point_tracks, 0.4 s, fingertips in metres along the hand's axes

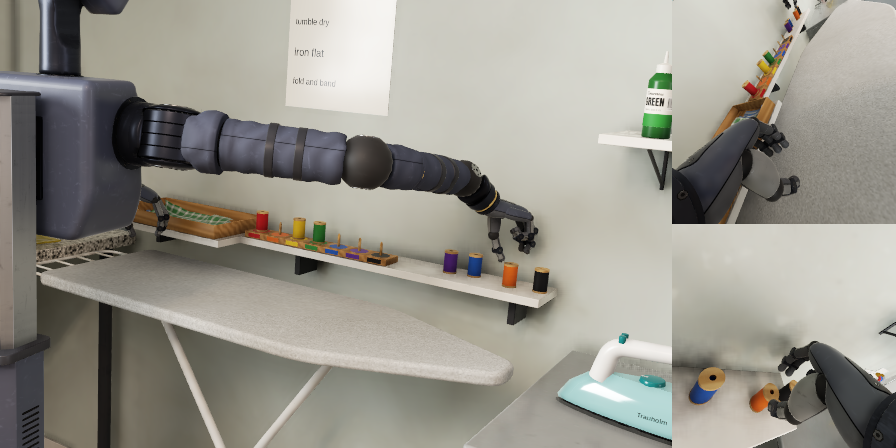R 375 57 1696, 19 93 30, 88 -30 36, 44, tips 15 17 125, 23 76 125, 6 77 126, -10 40 66, -21 39 60. L -466 18 1951, 2 98 21, -99 4 -12, 45, tips 15 -17 124, 21 -77 125, 4 -76 126, -13 -78 122, -28 -79 109. Base. Camera 1403, 7 -98 -19
0: (504.5, 196.5, 1.659)
1: (499.4, 254.6, 1.684)
2: (523.7, 245.2, 1.707)
3 thumb: (0.015, 0.017, 0.125)
4 index: (0.023, 0.076, 0.125)
5 middle: (0.006, 0.077, 0.126)
6 ring: (-0.010, 0.040, 0.066)
7 little: (-0.021, 0.039, 0.060)
10: (140.9, 181.6, 1.926)
11: (130.8, 230.8, 1.947)
12: (157.7, 229.6, 1.955)
13 thumb: (0.015, -0.017, 0.124)
14 index: (0.021, -0.077, 0.125)
15 middle: (0.004, -0.076, 0.126)
16 ring: (-0.013, -0.078, 0.122)
17 little: (-0.028, -0.079, 0.109)
base: (0.000, 0.000, 0.000)

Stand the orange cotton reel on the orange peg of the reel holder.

0: (503.0, 210.7, 1.667)
1: (497.6, 268.4, 1.691)
2: (521.8, 259.1, 1.714)
4 index: (0.023, 0.076, 0.126)
5 middle: (0.006, 0.076, 0.125)
7 little: (-0.021, 0.039, 0.059)
10: (140.9, 181.7, 1.926)
11: (130.7, 230.8, 1.947)
12: (157.8, 229.6, 1.955)
14 index: (0.021, -0.076, 0.125)
